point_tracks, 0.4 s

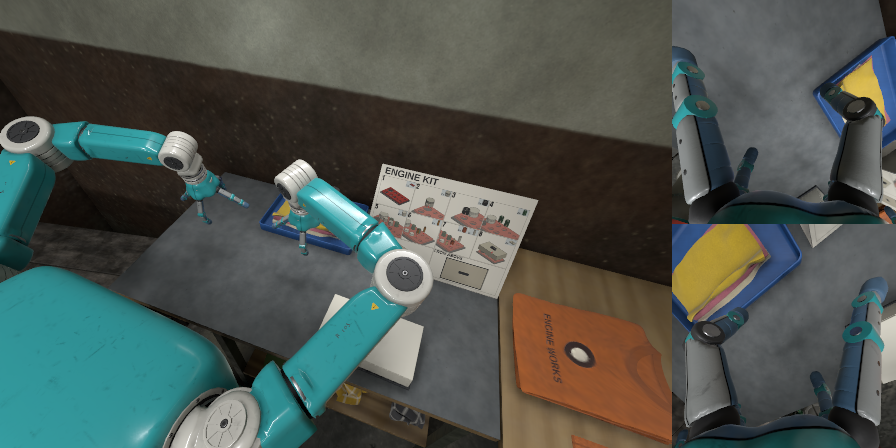R -68 23 808, 6 52 85, -18 85 -50, 99, tips 0 -56 123, 91 0 113, 0 57 123, -96 0 108. L -346 -57 878, 6 51 86, 17 -85 49, 100, tips 0 57 124, 97 0 108, 0 -56 123, -97 0 108. Base. Camera 782, 3 -69 -72
0: (302.6, 206.1, 0.706)
1: (314.2, 213.1, 0.838)
2: (304.3, 251.8, 0.778)
3: (0.000, -0.056, 0.123)
4: (0.091, 0.000, 0.113)
5: (0.000, 0.057, 0.123)
6: (-0.096, 0.000, 0.108)
10: (196.4, 176.7, 0.774)
11: (222.5, 186.7, 0.907)
12: (207.3, 220.8, 0.848)
13: (0.000, 0.057, 0.124)
14: (0.097, 0.000, 0.108)
15: (0.000, -0.056, 0.123)
16: (-0.097, 0.000, 0.108)
base: (0.000, 0.000, 0.000)

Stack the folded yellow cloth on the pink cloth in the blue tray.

0: (296.2, 213.3, 0.675)
1: (309.2, 220.3, 0.807)
2: (297.7, 260.6, 0.745)
4: (0.095, 0.000, 0.110)
6: (-0.097, 0.000, 0.108)
10: (175.4, 178.5, 0.751)
11: (205.2, 189.2, 0.884)
12: (187.5, 224.1, 0.823)
15: (0.000, -0.056, 0.124)
16: (-0.096, 0.000, 0.108)
